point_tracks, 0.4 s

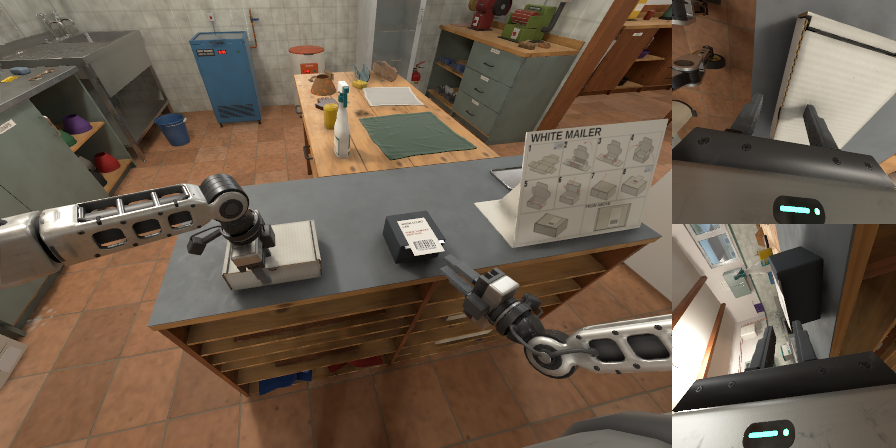R 245 92 538, -46 -53 72, 4 79 61, 25. L -157 92 552, 10 64 76, -19 -74 64, 58. Base. Head -10 46. Camera 540, 0 -70 -72
0: (499.4, 308.1, 0.452)
1: (450.5, 257.9, 0.524)
2: (445.5, 272.3, 0.552)
10: (244.3, 231.2, 0.460)
11: (264.5, 250.1, 0.577)
12: (264.7, 279.8, 0.527)
base: (0.000, 0.000, 0.000)
head: (-0.173, 0.802)

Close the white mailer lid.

0: (482.9, 301.1, 0.481)
1: (440.3, 252.2, 0.546)
2: (435.3, 265.1, 0.577)
10: (239.5, 226.5, 0.433)
11: (261.1, 241.5, 0.554)
12: (262.3, 273.6, 0.510)
